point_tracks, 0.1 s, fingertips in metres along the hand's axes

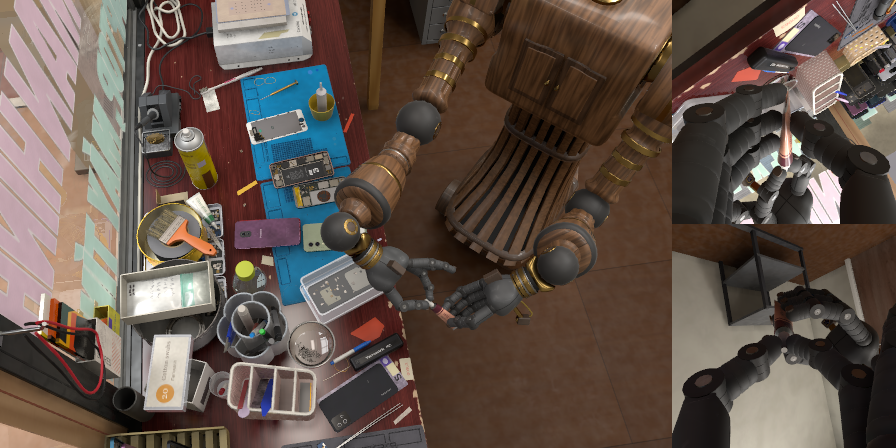R 181 153 1222, 74 59 32, 53 -80 27, 1, tips 0 -10 145, 23 84 143, 0 9 146, -23 78 145. L 244 195 1244, -80 49 34, -10 46 -88, 2, tips 0 12 144, 23 -7 146, 0 -8 147, -23 -9 147. Camera 1317, -2 -46 -89
0: (381.7, 264.7, 1.184)
1: (421.3, 302.6, 1.219)
2: (426.3, 294.0, 1.225)
3 thumb: (0.000, -0.010, 0.145)
4 index: (0.023, 0.084, 0.143)
5 middle: (0.000, 0.009, 0.146)
6 ring: (-0.023, 0.078, 0.145)
10: (504.6, 290.8, 1.202)
11: (453.0, 320.1, 1.234)
12: (452.2, 313.7, 1.254)
13 thumb: (0.000, 0.012, 0.144)
14 index: (0.023, -0.007, 0.146)
15 middle: (0.000, -0.008, 0.147)
16 ring: (-0.023, -0.009, 0.147)

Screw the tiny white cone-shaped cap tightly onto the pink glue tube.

0: (381.4, 264.6, 1.187)
1: (420.8, 302.1, 1.224)
2: (427.3, 294.8, 1.221)
3 thumb: (0.000, -0.002, 0.141)
4 index: (0.023, 0.089, 0.140)
5 middle: (0.000, -0.004, 0.141)
10: (504.7, 290.8, 1.202)
11: (453.1, 319.7, 1.234)
12: (452.4, 313.9, 1.252)
13 thumb: (0.000, 0.004, 0.141)
14 index: (0.023, -0.003, 0.144)
15 middle: (0.000, -0.004, 0.145)
16 ring: (-0.023, -0.004, 0.145)
